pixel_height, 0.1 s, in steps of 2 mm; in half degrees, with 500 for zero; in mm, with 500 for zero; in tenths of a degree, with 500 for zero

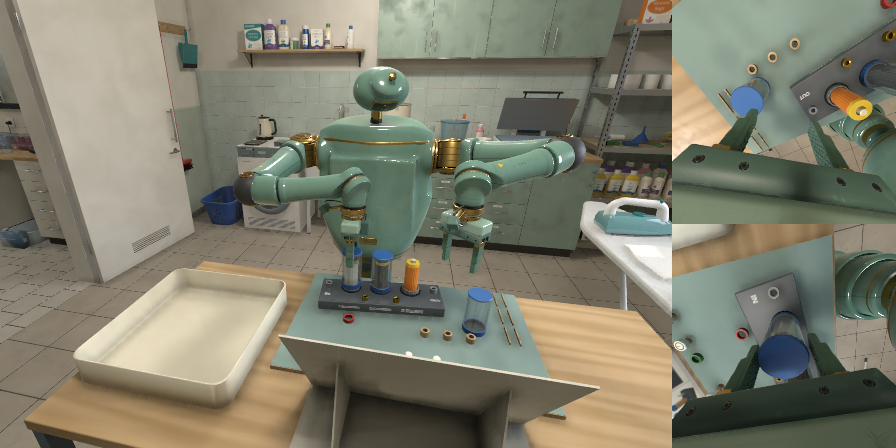R 45 475 862, -1 100 -3, 19 3 98, 64. L 310 432 763, 0 100 0, -60 0 80, 70. Base. Camera 1479, 0 40 92, 100 0 0

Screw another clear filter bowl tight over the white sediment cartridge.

R351256502500500500497 B500500500
